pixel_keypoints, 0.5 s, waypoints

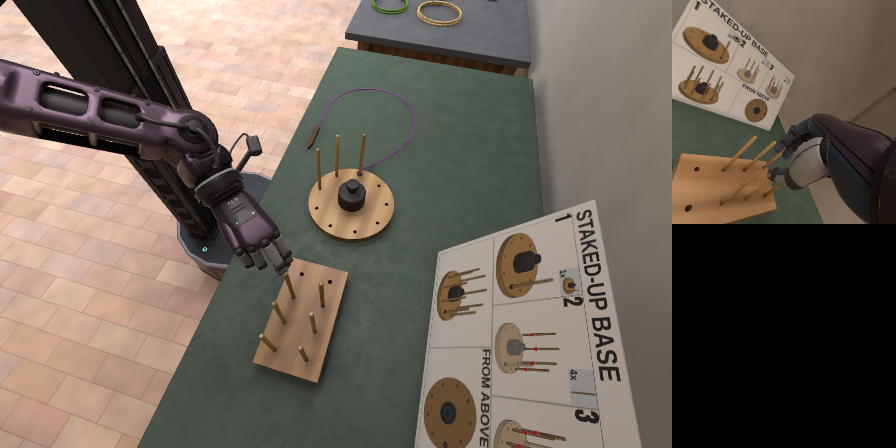R -90 51 468, 20 69 70, 61 47 -64, 19, tips 13 23 105, 20 55 105, 5 56 106, -8 34 55, -18 33 50. Base. Camera 628, 1 -52 -86

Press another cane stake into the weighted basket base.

R406471489432547493445572485t500500500i500500500m500500500r500499500l500500500 B500500500
